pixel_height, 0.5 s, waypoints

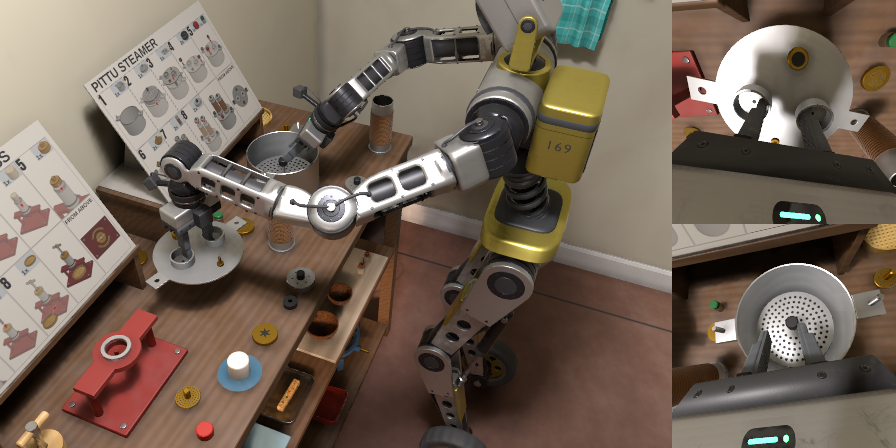R -100 933 1275, -60 78 18, 28 0 96, 38. L -274 932 953, 0 100 -1, 63 1 78, 46. Base. Camera 1051, 0 68 74, 100 -1 0

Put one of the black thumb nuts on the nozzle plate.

R322171125500436508520 L204194205501569500490
